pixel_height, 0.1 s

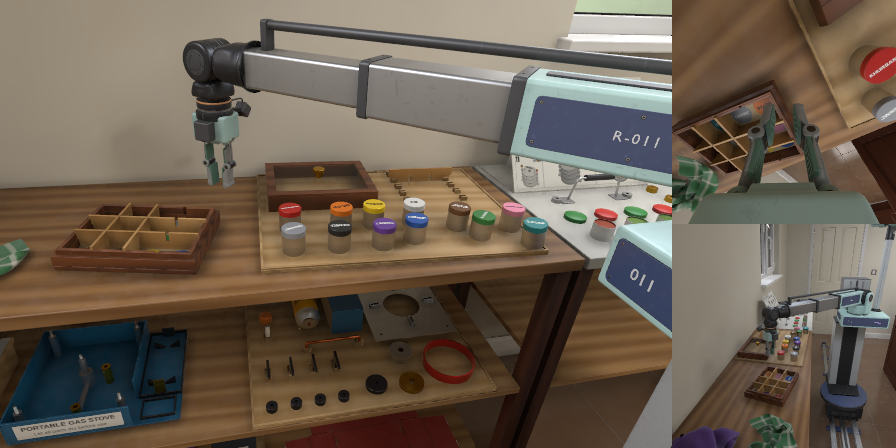R -219 371 842, 0 100 0, 93 1 -36, 22. Base. Camera 487, 2 49 87, 100 -4 0

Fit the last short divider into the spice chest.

R256171115500516500500
